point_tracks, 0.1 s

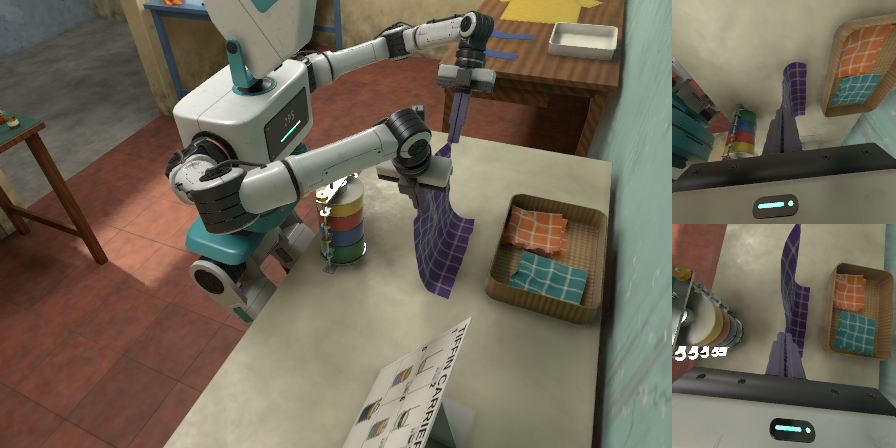R 176 -45 973, 25 38 89, 91 23 -35, 2. L 291 -212 1152, -15 96 24, 91 23 -36, 2. Base. Camera 855, -6 -75 -66
0: (414.1, 173.8, 0.866)
1: (414.4, 200.1, 0.977)
2: (424.6, 202.3, 0.969)
10: (463.0, 87.0, 1.123)
11: (457.1, 137.7, 1.148)
12: (448.4, 136.3, 1.156)
base: (0.000, 0.000, 0.000)

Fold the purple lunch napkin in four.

0: (405.2, 179.7, 0.884)
1: (406.8, 204.9, 0.994)
2: (415.9, 207.0, 0.987)
10: (455.6, 92.9, 1.140)
11: (449.3, 142.7, 1.166)
12: (441.4, 141.3, 1.173)
